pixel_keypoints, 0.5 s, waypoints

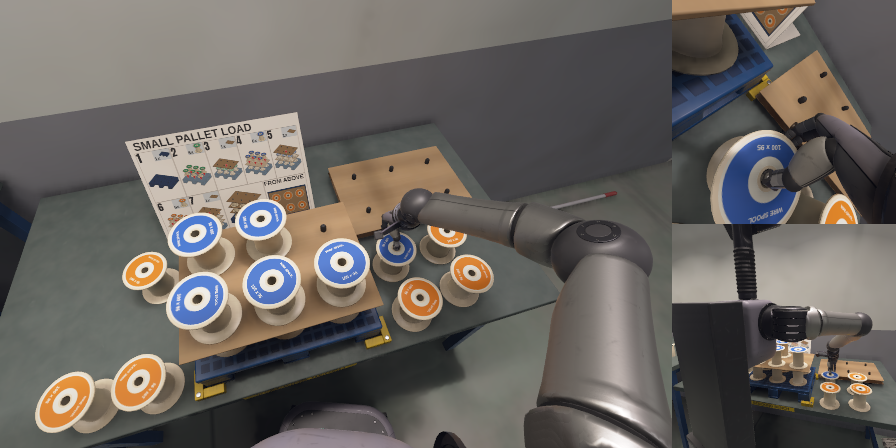R 141 43 789, 9 76 64, -26 -60 75, 30, tips 13 9 104, 18 53 105, 3 50 106, -11 52 102. Base. Camera 755, 0 -57 -82

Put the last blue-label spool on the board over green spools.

R555467500556531504551515496t500500500i500493500m500492499r500490500 B500500500
